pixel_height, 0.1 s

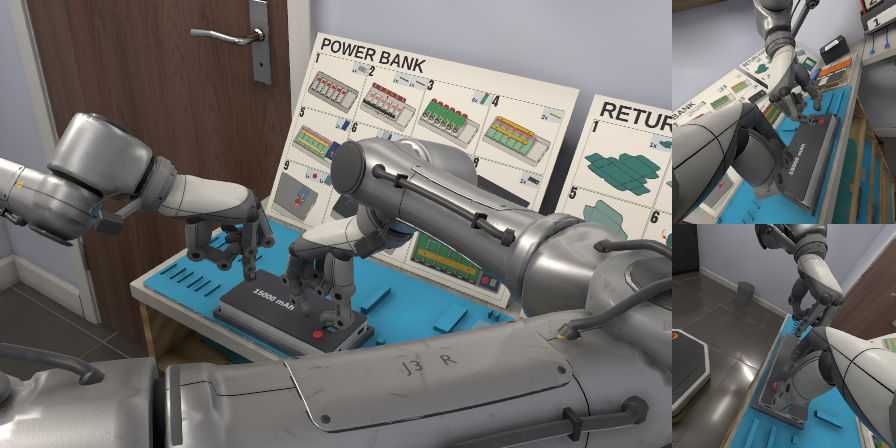R -23 539 649, -10 99 -12, -78 0 63, 4, tips 17 36 122, 18 65 124, 7 47 78, -11 43 71. L -110 521 717, 26 96 4, -95 26 -16, 0, tips 22 -48 87, 19 -49 134, 6 -47 80, -11 -44 71. Base. Camera 604, 0 53 85, 100 0 0

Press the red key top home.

R316317064505500501500t500500500i500499500m500500501r500500500 L248270083t500500500i499498500m500500501r500500500 B500500500
